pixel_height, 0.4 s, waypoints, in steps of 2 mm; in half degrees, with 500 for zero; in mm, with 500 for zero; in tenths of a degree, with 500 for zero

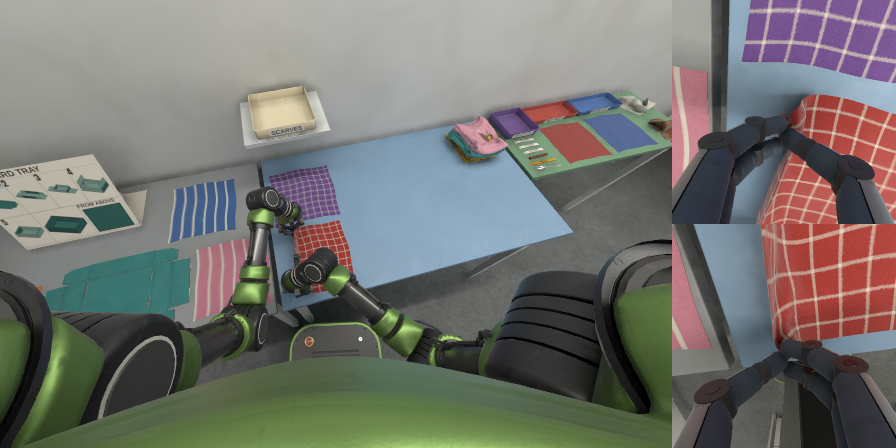R -124 811 183, -6 100 -2, 98 6 17, 0, tips 0 -5 142, 12 6 145, -12 5 145. L -172 810 415, -11 99 -1, 94 11 32, 0, tips 0 5 142, 12 -6 145, -12 -6 145. Base. Camera 1634, 0 88 48, 100 0 0

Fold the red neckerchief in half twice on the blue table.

R297290407500500499500t500508497i500492497m500493497 L289230408500500498500t500485492i500513494m500513493 B500500500
